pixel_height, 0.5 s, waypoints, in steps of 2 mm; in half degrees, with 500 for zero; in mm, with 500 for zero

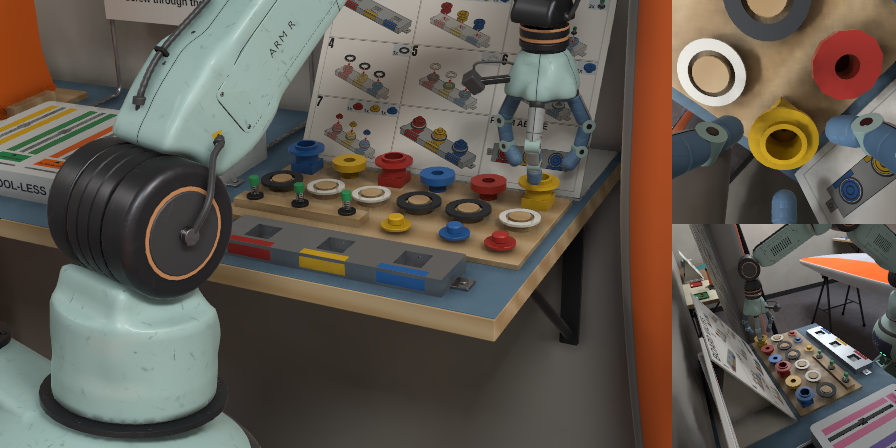R 236 515 1326, 0 100 0, 31 0 95, 60, tips 0 -38 147, 33 19 146, -33 19 146. Camera 1431, -2 41 91, 100 4 0

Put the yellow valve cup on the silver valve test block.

R538177448500500500472t500510498i488493498m512493498
